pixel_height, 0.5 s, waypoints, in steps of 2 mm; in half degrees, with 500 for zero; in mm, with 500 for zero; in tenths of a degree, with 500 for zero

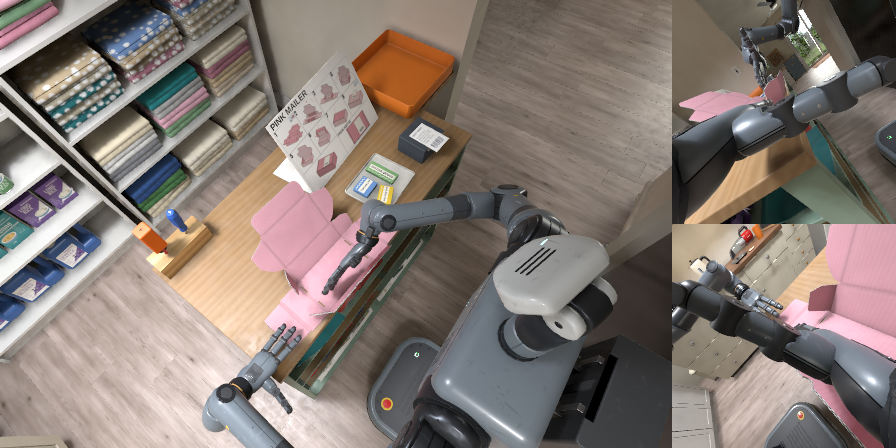R 4 1022 335, 26 45 -86, -92 39 -7, 96, tips 124 2 32, 33 142 97, 6 153 102, -22 143 98. L -228 1126 162, 19 93 31, -54 36 -76, 96, tips 124 -1 32, 34 -145 94, 6 -153 101, -22 -144 97. Base. Camera 1970, -5 88 47, 100 6 0

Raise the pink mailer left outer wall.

R358290474500500500500t500499499i500500500r500501499 L269346411495503503500t500500500i500500500m500500501r500500499 B500500500
